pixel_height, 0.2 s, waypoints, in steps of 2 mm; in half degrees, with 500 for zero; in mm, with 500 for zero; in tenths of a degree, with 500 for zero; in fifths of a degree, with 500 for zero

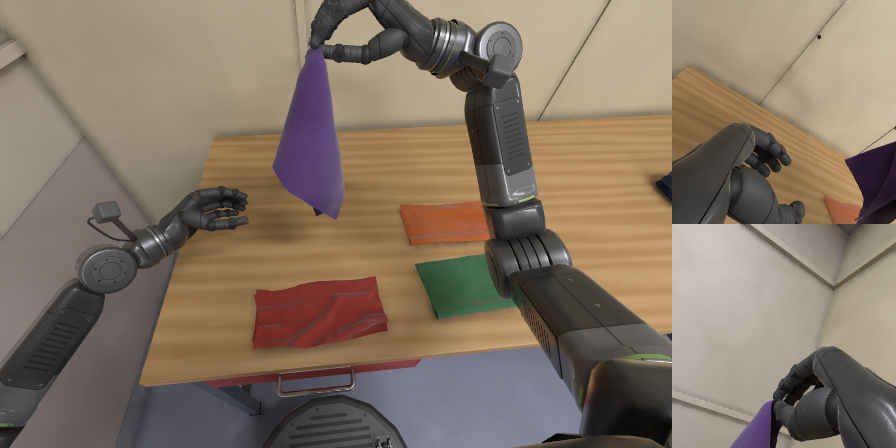R -16 139 400, -91 39 -13, -40 -90 14, 0, tips 15 46 122, 20 58 125, 4 56 125, -12 52 121, -28 54 109. L -182 405 370, 95 21 22, 23 -1 -97, 42, tips 15 -18 124, 21 -75 126, 4 -75 125, -12 -76 122, -28 -77 110. Base. Head -6 49. Camera 1389, 0 77 64, 100 0 0

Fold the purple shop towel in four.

R321049625505485509500t503514494i499488496m501494497r500500500l500500500 L239208492500503499501t500500500i500500500m500500500r500500500l500500500 B499500500
